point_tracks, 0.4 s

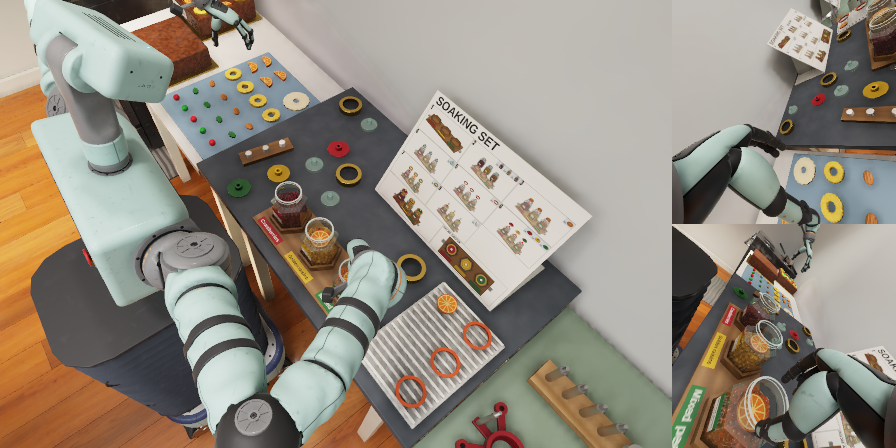R 37 89 855, -2 48 88, -10 -87 48, 35, tips 13 7 104, 12 72 106, 5 37 59. L -275 -479 1118, -2 54 84, -100 -7 2, 75, tips 12 5 104, 18 -83 105, 3 -83 105. Base. Camera 1745, 2 -54 -84
0: (357.6, 240.3, 0.750)
1: (355.0, 279.3, 0.842)
2: (351.8, 254.4, 0.868)
3: (0.013, 0.007, 0.104)
4: (0.012, 0.072, 0.106)
5: (0.005, 0.037, 0.059)
10: (222.1, -1.8, 1.017)
11: (213.7, 41.8, 1.119)
12: (249.2, 44.0, 1.117)
13: (0.012, 0.005, 0.104)
14: (0.018, -0.083, 0.105)
15: (0.003, -0.083, 0.105)
base: (0.000, 0.000, 0.000)

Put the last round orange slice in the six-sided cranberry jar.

0: (357.8, 238.1, 0.744)
1: (355.2, 277.4, 0.836)
2: (352.0, 252.8, 0.862)
3: (0.013, 0.008, 0.104)
4: (0.013, 0.071, 0.106)
5: (0.005, 0.037, 0.062)
10: (222.1, -1.8, 1.017)
11: (213.6, 41.8, 1.119)
12: (249.2, 44.0, 1.117)
13: (0.012, 0.005, 0.105)
15: (0.003, -0.084, 0.105)
